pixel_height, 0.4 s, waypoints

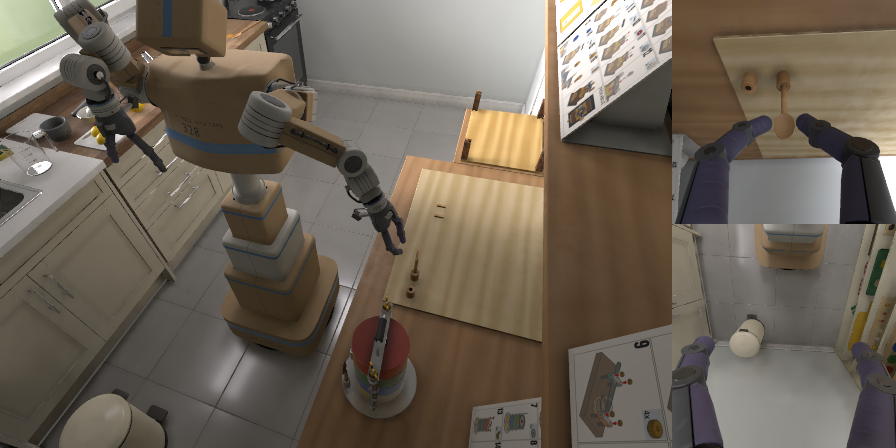R -539 564 751, 0 100 0, 95 0 -33, 126, tips 0 -74 146, 0 74 147. L 119 808 647, 42 89 -15, 33 0 94, 22, tips 0 20 146, 0 -19 147. Base. Camera 957, -5 74 67, 100 7 0

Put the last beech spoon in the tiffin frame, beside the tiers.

R137162393 L414261087500500500501i500500500 B500500500
